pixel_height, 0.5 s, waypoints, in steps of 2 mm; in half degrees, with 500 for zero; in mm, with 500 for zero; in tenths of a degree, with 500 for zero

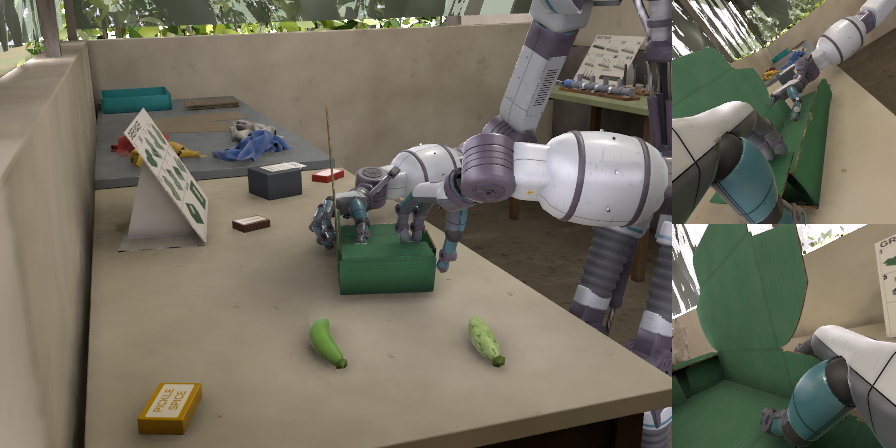R 8 486 1534, 11 54 -84, -86 -37 -35, 45, tips 34 31 152, 29 100 155, 6 93 155. L 154 418 1270, -16 95 25, 47 30 -83, 75, tips 21 -11 154, 30 -105 155, 6 -109 154. Base. Camera 1285, -1 28 96, 100 3 0

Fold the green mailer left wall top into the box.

R346244395501500501507t488492501i500498500m500500500 L416253428504551499495t500498500i500503500m500506500 B500500500
